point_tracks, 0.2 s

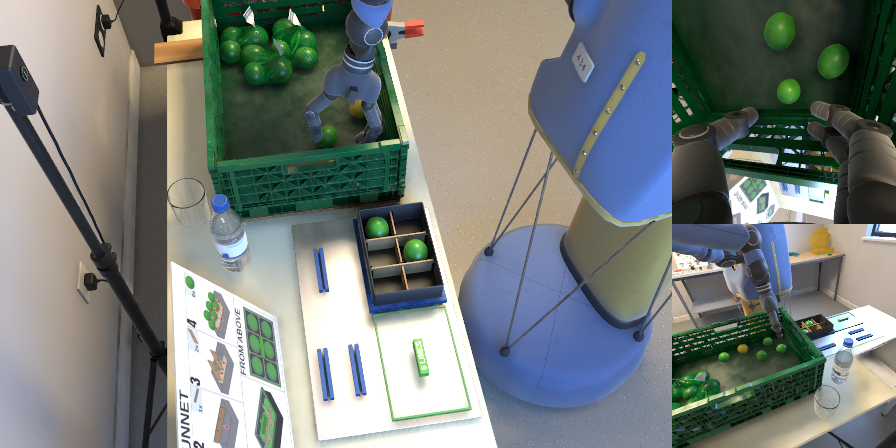R 7 -181 1453, -18 68 71, 98 15 11, 68, tips 0 -46 177, 15 44 178, -15 44 178. Camera 1250, -3 -56 -83
0: (350.0, 89.0, 1.367)
1: (317.6, 132.5, 1.448)
2: (359.1, 139.5, 1.457)
3: (0.000, -0.046, 0.177)
4: (0.015, 0.044, 0.178)
5: (-0.015, 0.044, 0.178)

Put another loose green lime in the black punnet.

0: (350.3, 100.8, 1.393)
1: (318.2, 142.9, 1.473)
2: (359.2, 149.9, 1.483)
3: (0.000, -0.047, 0.177)
4: (0.015, 0.045, 0.178)
5: (-0.015, 0.045, 0.178)
